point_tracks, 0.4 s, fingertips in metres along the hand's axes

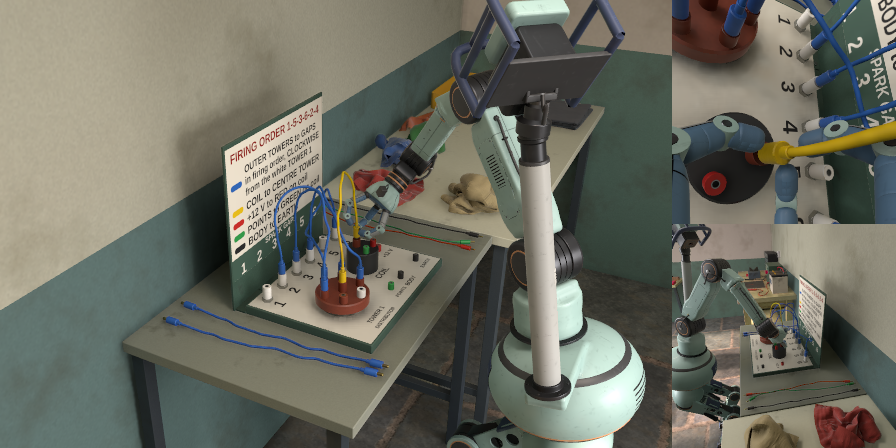R 46 16 1938, -66 75 -2, -59 -51 63, 27, tips 0 -25 132, 17 11 131, -16 12 131. Base. Camera 1048, 0 -89 -47
0: (383.6, 194.4, 1.941)
1: (358.4, 233.8, 1.923)
2: (347.3, 224.4, 1.953)
3 thumb: (0.000, -0.025, 0.132)
4 index: (0.017, 0.011, 0.131)
5 middle: (-0.016, 0.012, 0.131)
base: (0.000, 0.000, 0.000)

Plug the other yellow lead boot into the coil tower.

0: (369.8, 184.8, 1.903)
1: (360.6, 231.7, 1.920)
2: (348.0, 223.5, 1.952)
3 thumb: (0.000, -0.023, 0.132)
4 index: (0.020, 0.011, 0.132)
5 middle: (-0.019, 0.012, 0.132)
